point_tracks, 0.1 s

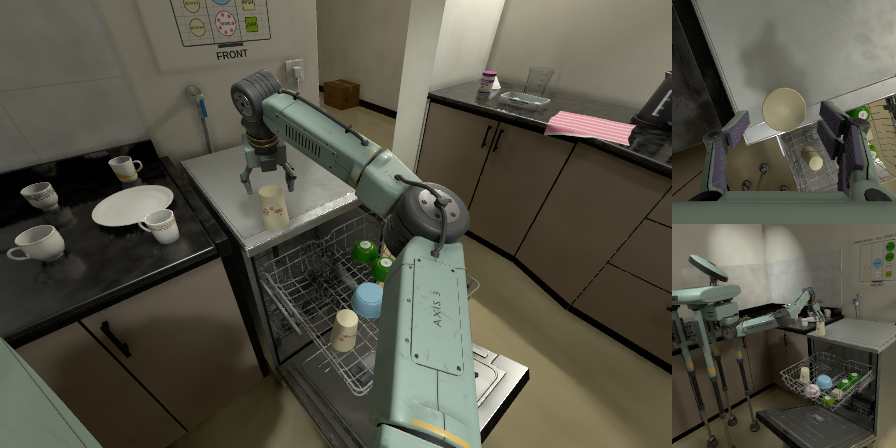R -164 -96 717, -11 53 84, 95 -20 25, 86. Base. Head 32 39. Camera 1344, 0 -78 -63
0: (263.9, 148.2, 0.616)
1: (246.7, 187.9, 0.704)
2: (289.9, 181.0, 0.730)
base: (0.000, 0.000, 0.000)
head: (0.550, 0.679)

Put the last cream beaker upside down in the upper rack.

0: (265.1, 157.2, 0.639)
1: (248.3, 194.5, 0.727)
2: (290.1, 187.6, 0.753)
